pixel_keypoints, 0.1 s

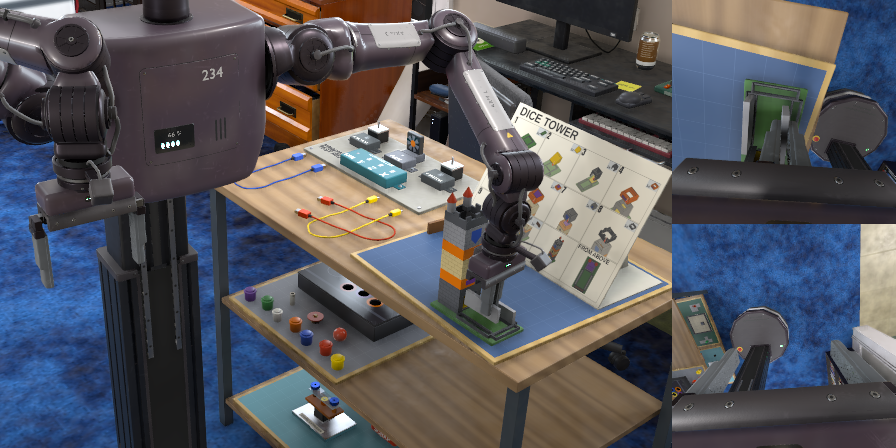R -311 52 1257, -2 88 48, -85 24 -48, 110. L 285 154 1821, -6 85 52, -75 30 -59, 7. Base. Camera 1861, 2 -88 -48

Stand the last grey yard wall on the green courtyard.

R249434500306540500209578500 L654550499639634499650627499 B500500500
